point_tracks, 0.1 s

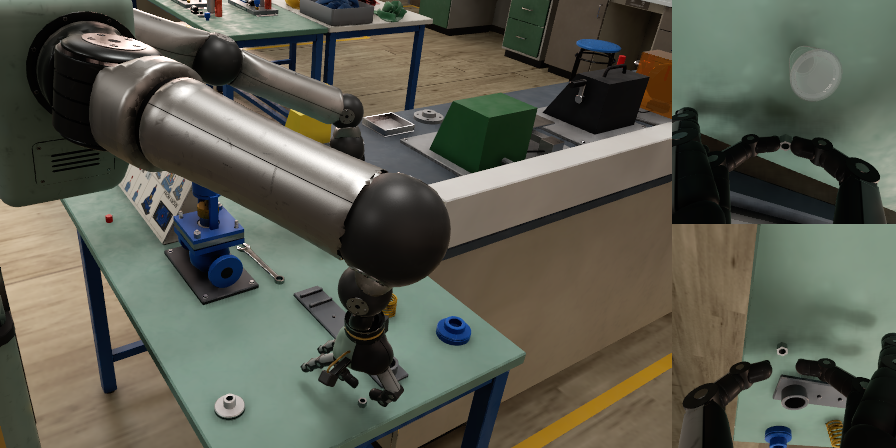R 45 274 1030, 2 78 62, -80 -36 48, 23, tips 0 -21 129, 23 102 129, 0 20 131, -23 102 129. L 30 17 1494, 3 78 63, -88 -28 38, 9, tips 0 16 128, 23 -95 135, 0 -11 130, -23 -93 137. Base. Camera 778, 7 -86 -50
0: (363.4, 341.6, 0.955)
1: (373.8, 396.9, 1.019)
2: (352.0, 384.0, 1.040)
3: (0.000, -0.021, 0.129)
4: (0.023, 0.102, 0.129)
5: (0.000, 0.020, 0.131)
6: (-0.023, 0.102, 0.129)
10: (346.8, 189.2, 1.418)
11: (342.1, 228.4, 1.500)
12: (353.1, 231.9, 1.488)
13: (0.000, 0.016, 0.128)
14: (0.023, -0.095, 0.135)
15: (0.000, -0.011, 0.130)
16: (-0.023, -0.093, 0.137)
base: (0.000, 0.000, 0.000)

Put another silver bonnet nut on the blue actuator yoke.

0: (363.5, 341.7, 0.955)
1: (373.8, 397.0, 1.019)
2: (352.0, 384.1, 1.040)
5: (0.000, 0.020, 0.130)
6: (-0.023, 0.102, 0.130)
10: (346.7, 186.7, 1.415)
11: (343.7, 226.7, 1.494)
12: (351.2, 229.1, 1.486)
13: (0.000, 0.014, 0.128)
14: (0.023, -0.091, 0.138)
15: (0.000, -0.009, 0.129)
